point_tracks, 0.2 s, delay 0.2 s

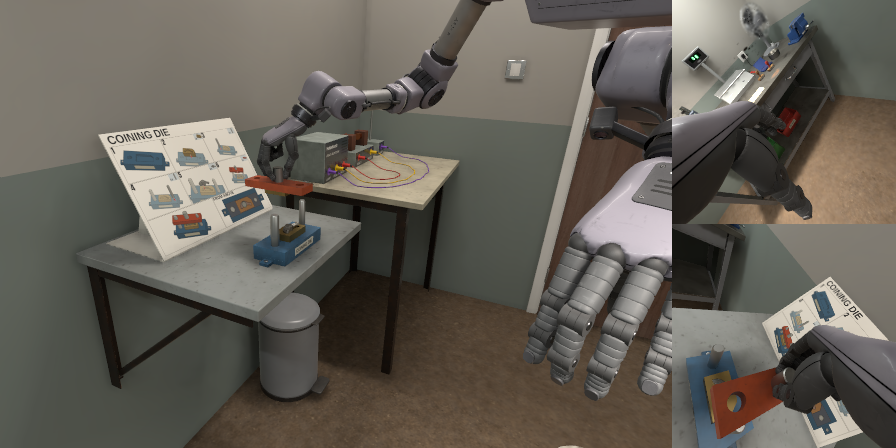R -138 -120 970, -4 93 36, -97 5 -24, 15, tips 14 33 123, 22 62 125, 5 64 126, -12 43 56, -28 40 50. L 199 83 316, -4 93 36, 81 -18 56, 96, tips 15 12 123, 26 -105 124, 5 -106 125, -16 -106 122, -40 -102 103. Base. Camera 417, 4 -93 -36
0: (277.7, 122.7, 0.927)
1: (285.3, 173.2, 0.974)
2: (270.8, 173.5, 0.966)
3: (0.014, 0.033, 0.123)
4: (0.022, 0.062, 0.125)
5: (0.005, 0.064, 0.126)
6: (-0.012, 0.043, 0.056)
7: (-0.028, 0.040, 0.050)
10: (634.2, 181.2, 0.273)
11: (617.8, 306.4, 0.348)
12: (549.7, 355.4, 0.284)
13: (0.015, 0.012, 0.123)
14: (0.026, -0.105, 0.124)
15: (0.005, -0.106, 0.125)
16: (-0.016, -0.106, 0.122)
17: (-0.040, -0.102, 0.103)
base: (0.000, 0.000, 0.000)

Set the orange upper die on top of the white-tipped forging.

0: (280.0, 122.2, 0.909)
1: (283.6, 174.1, 0.951)
2: (275.7, 173.1, 0.955)
3: (0.024, 0.083, 0.090)
4: (0.020, 0.033, 0.111)
5: (0.005, 0.034, 0.107)
10: (632.9, 180.7, 0.272)
11: (616.6, 306.2, 0.348)
12: (548.2, 355.1, 0.284)
